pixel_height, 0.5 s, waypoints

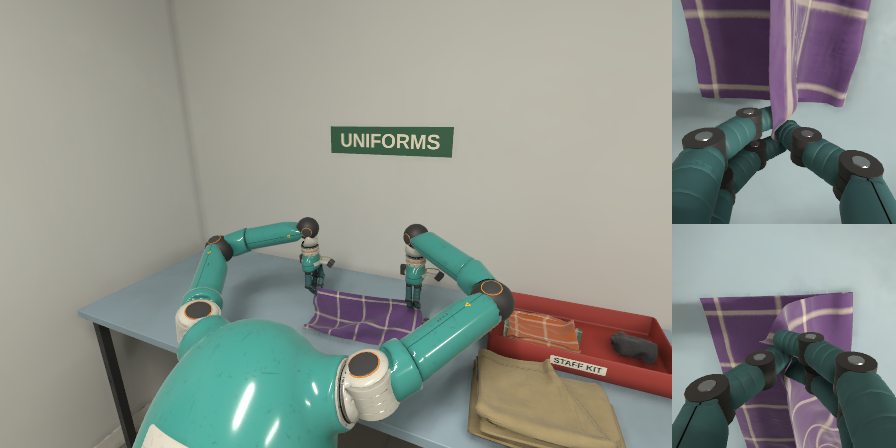R 231 607 1012, 5 99 9, -43 10 -90, 0, tips 0 -4 146, 12 0 146, -12 5 147. L -90 618 1139, 4 100 9, -43 10 -90, 0, tips 0 2 145, 12 -6 147, -12 -3 148. Base. Camera 735, -1 32 95, 100 3 0

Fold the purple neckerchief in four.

R419305087497499502501t500517491i500488494m500486493 L322291079496498502500t500487494i500513494m500512494 B500500500
